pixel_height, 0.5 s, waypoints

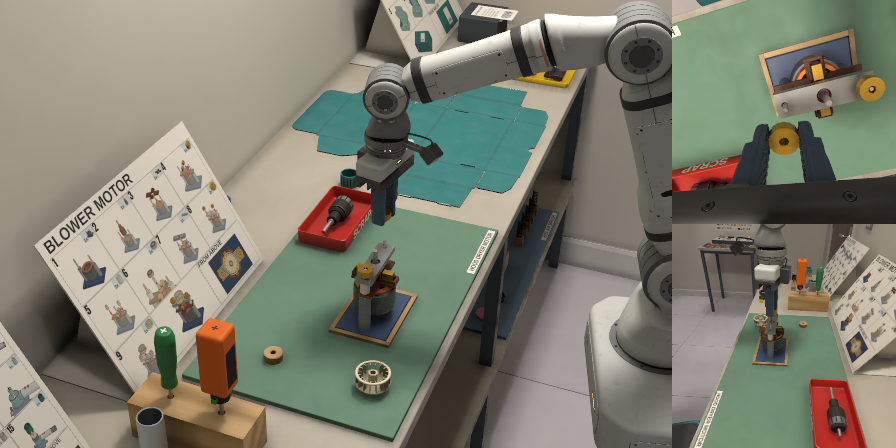R 78 878 1356, 0 100 1, -54 0 -84, 24. Camera 1067, 0 55 83, 100 0 0

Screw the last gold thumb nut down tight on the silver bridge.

R385225167500476500476
